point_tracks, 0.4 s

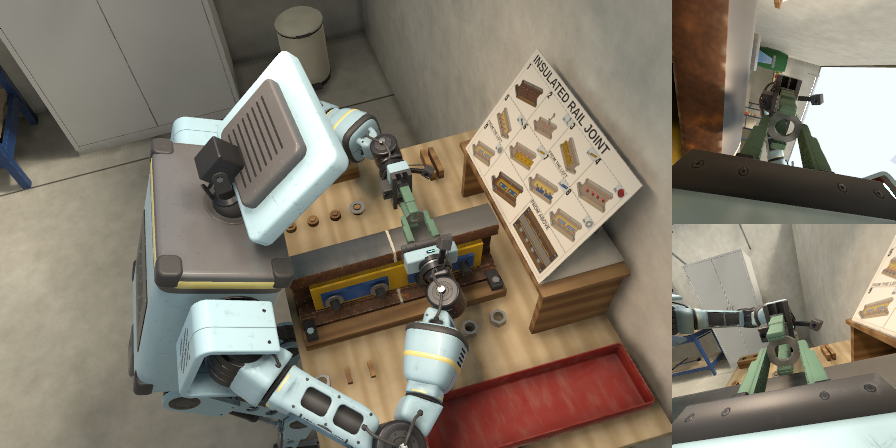R 177 -10 1315, -22 -77 60, 97 -25 5, 40. L 171 -17 1318, 23 76 -61, -10 -60 -79, 40. Base. Camera 1316, -12 -60 -79
0: (431.6, 261.9, 1.243)
1: (401.5, 221.8, 1.314)
2: (427.2, 215.2, 1.317)
10: (395.9, 177.3, 1.391)
11: (411.7, 207.3, 1.294)
12: (411.7, 223.6, 1.342)
base: (0.000, 0.000, 0.000)

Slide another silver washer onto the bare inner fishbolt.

0: (431.4, 261.9, 1.243)
1: (403.5, 221.2, 1.314)
2: (424.5, 215.8, 1.316)
10: (395.7, 177.2, 1.391)
11: (411.9, 203.3, 1.285)
12: (412.0, 226.7, 1.352)
